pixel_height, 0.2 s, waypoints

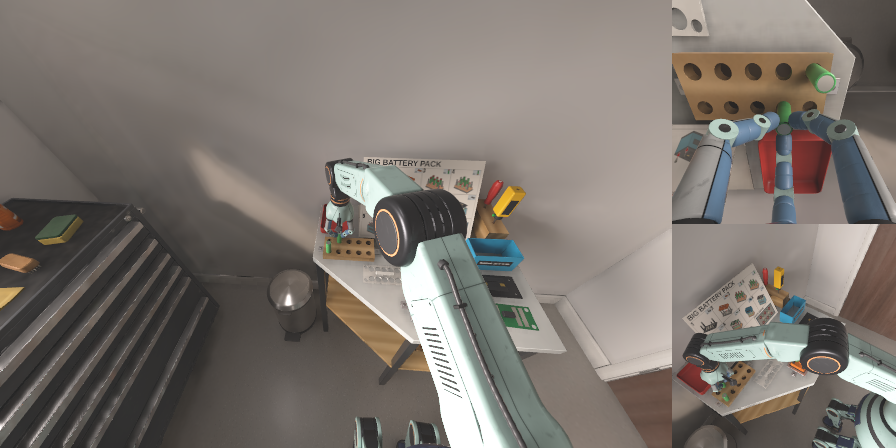R 13 610 540, 0 100 0, -83 0 56, 13, tips 0 -14 146, 13 7 146, -14 8 146. Base. Camera 682, 0 72 69, 100 0 0

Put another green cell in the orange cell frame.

R339228090500500500487t500507497i490495495m509495495
